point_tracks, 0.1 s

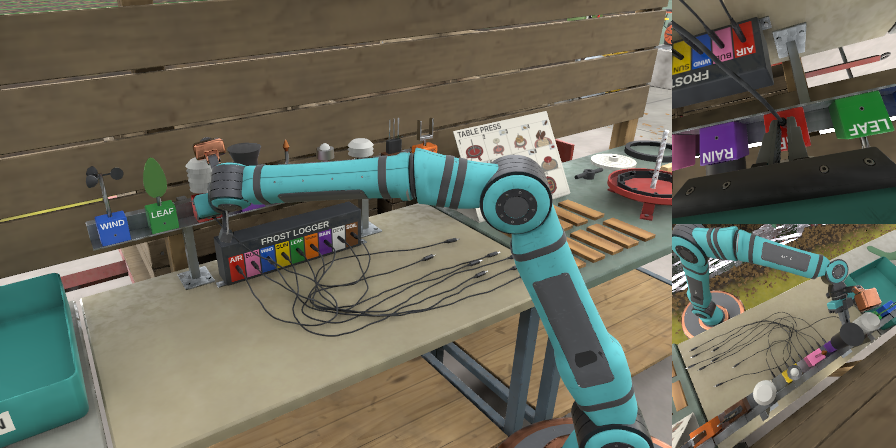R -296 -27 1296, -37 22 90, -87 24 -42, 10. Camera 768, -4 -90 -44
0: (221.3, 199.0, 1.188)
1: (218.2, 210.3, 1.303)
2: (206.1, 213.3, 1.290)

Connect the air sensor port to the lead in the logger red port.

0: (220.2, 198.9, 1.197)
1: (214.8, 210.4, 1.309)
2: (206.7, 212.4, 1.301)
